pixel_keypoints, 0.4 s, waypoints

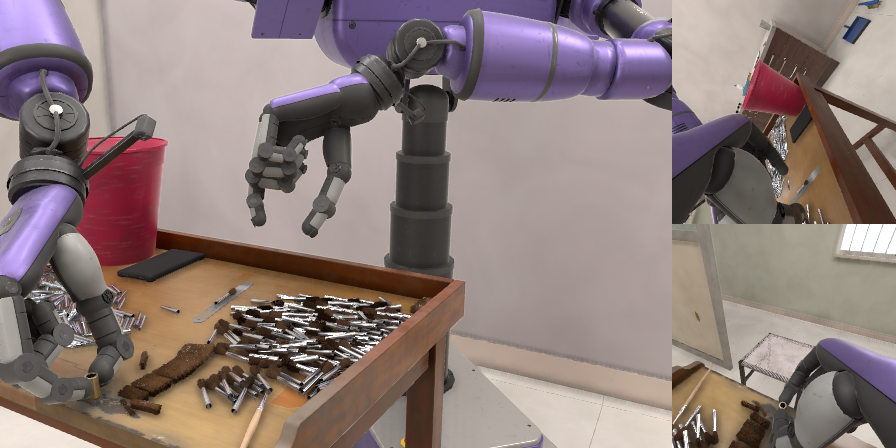R -262 179 716, 45 89 4, -39 24 -89, 0, tips 29 63 196, 32 98 199, 11 79 110, -17 75 98, -38 74 89. L -80 -12 1053, -22 95 -22, 95 17 -25, 36, tips 26 -38 218, 27 -124 219, 11 -77 130, -17 -71 116, -37 -69 104. Camera 367, 0 -97 -25

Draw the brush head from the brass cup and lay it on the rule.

R206610504264750505248766499t501504499i500496498m500500500r499500500l501500500 L466383500464492501433484500t500500500i500500500m500500500r500500500l500500500
